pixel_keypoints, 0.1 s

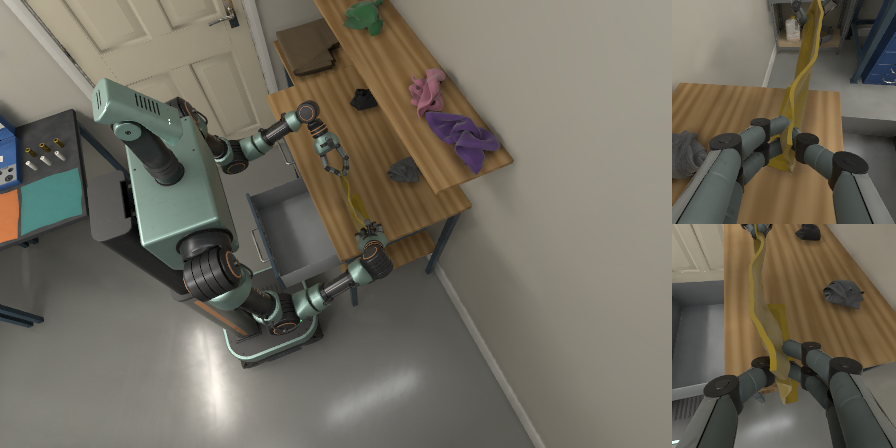R 106 16 1271, -3 -38 93, 96 -27 -8, 0, tips 0 -7 147, 12 7 148, -12 6 147. L 22 -184 1362, 49 82 30, -85 52 -4, 0, tips 0 8 146, 12 -3 147, -12 -4 147. Base. Camera 2148, -6 -44 -90

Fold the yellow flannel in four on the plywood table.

R532534507t500526485i500479490m500481491 L486382507501428507505424507t500477487i500518491m500518491 B500500500
